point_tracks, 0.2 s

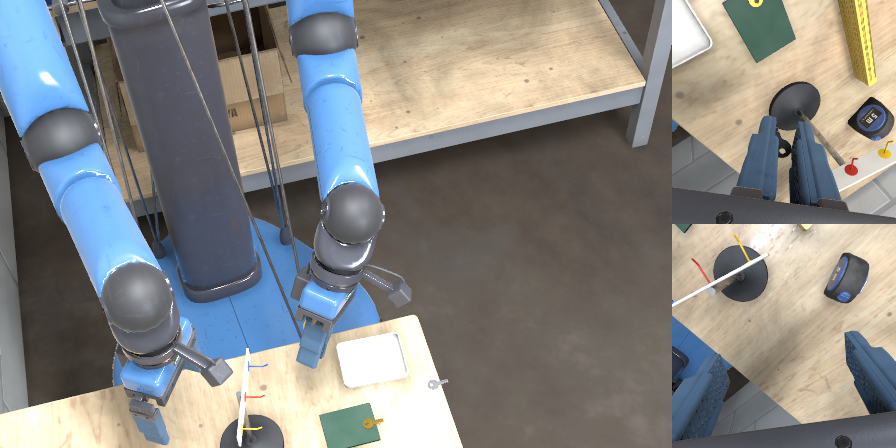R -200 214 1378, 6 61 79, -31 76 -56, 94. L -32 171 1500, -24 83 51, -35 42 -84, 15. Camera 1433, -6 -61 -79
0: (154.1, 346.3, 1.283)
1: (190.1, 358.5, 1.410)
2: (153.7, 437.5, 1.346)
10: (332.1, 279.2, 1.439)
11: (306.0, 357.7, 1.485)
12: (315.7, 344.1, 1.515)

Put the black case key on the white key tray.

0: (154.2, 346.4, 1.283)
1: (190.1, 358.6, 1.410)
2: (153.7, 437.6, 1.346)
10: (335.1, 274.4, 1.451)
11: (316.5, 353.4, 1.500)
12: (328.0, 341.8, 1.526)
